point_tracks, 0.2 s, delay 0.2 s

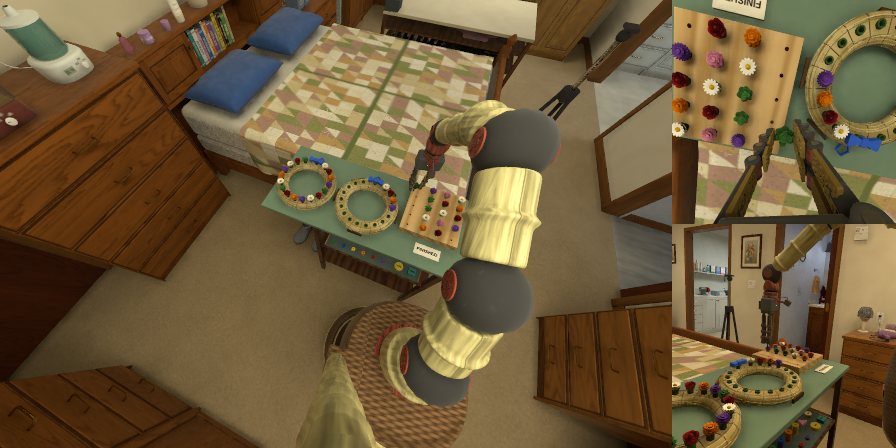R 347 -169 966, 0 44 90, -99 -13 7, 29. Base. Camera 1717, 0 -45 -90
0: (425.5, 164.9, 0.858)
1: (421.2, 184.4, 0.964)
2: (409.7, 183.0, 0.968)
base: (0.000, 0.000, 0.000)

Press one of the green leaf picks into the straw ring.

0: (408.9, 179.0, 0.824)
1: (405.7, 197.7, 0.929)
2: (395.2, 196.3, 0.932)
